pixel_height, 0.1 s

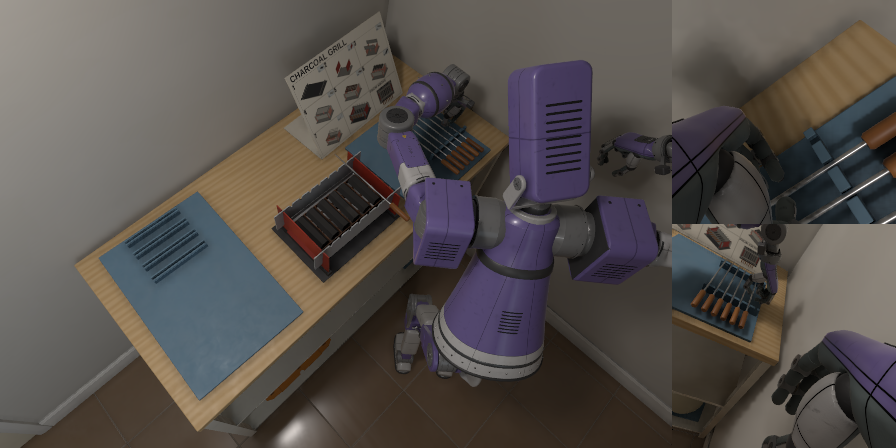R 752 969 680, 0 100 0, -48 0 87, 28, tips 15 25 124, 23 69 125, 6 68 125, -10 40 66. L 402 1187 1001, -25 94 -24, -68 -34 -65, 8, tips 18 -31 106, 18 -64 108, 7 -44 74, -10 -40 66. Base. Camera 1222, 1 89 46, 100 -1 0

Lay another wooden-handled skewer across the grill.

R609165252500500500501t500500500i500500500m500500500r500500500 L446126024500500500501t500501500i500501500m500500500r500500499 B500500500
